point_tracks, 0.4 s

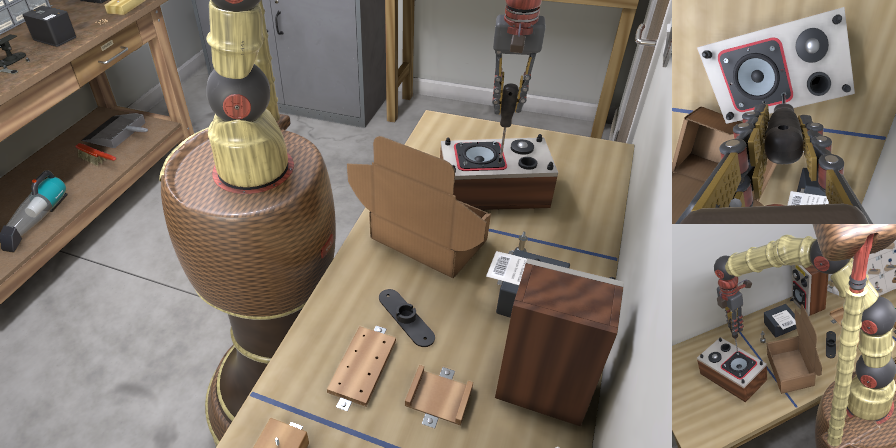R 367 -260 1258, 6 75 66, 97 11 -22, 29. Base. Camera 935, -7 -75 -66
0: (515.8, 47.1, 1.179)
1: (496.1, 99.8, 1.263)
2: (520.0, 101.3, 1.252)
base: (0.000, 0.000, 0.000)

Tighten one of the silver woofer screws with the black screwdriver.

0: (515.2, 49.1, 1.181)
1: (502.3, 98.0, 1.274)
2: (512.9, 106.8, 1.245)
